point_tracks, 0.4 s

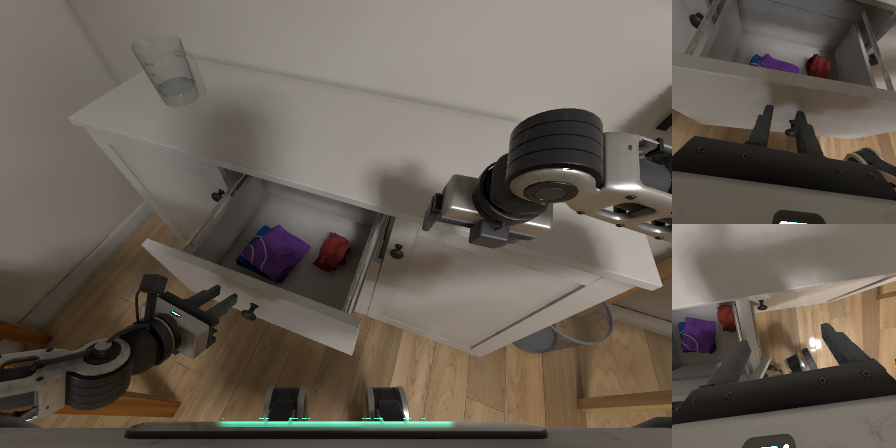R 197 11 427, 9 31 95, 96 22 -16, 99. L -216 138 528, 33 -20 92, 90 35 -25, 30. Base. Head 0 54. Camera 1250, 0 -58 -81
0: (499.9, 199.2, 0.313)
1: (423.8, 221.4, 0.437)
2: (503.6, 238.9, 0.417)
10: (165.1, 330.6, 0.417)
11: (232.3, 301.1, 0.522)
12: (211.2, 290.2, 0.534)
base: (0.000, 0.000, 0.000)
head: (0.000, 0.948)

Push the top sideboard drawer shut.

0: (499.8, 199.3, 0.314)
1: (423.8, 221.6, 0.437)
2: (503.5, 239.0, 0.418)
10: (167.4, 331.0, 0.422)
11: (233.4, 301.6, 0.527)
12: (212.4, 290.8, 0.539)
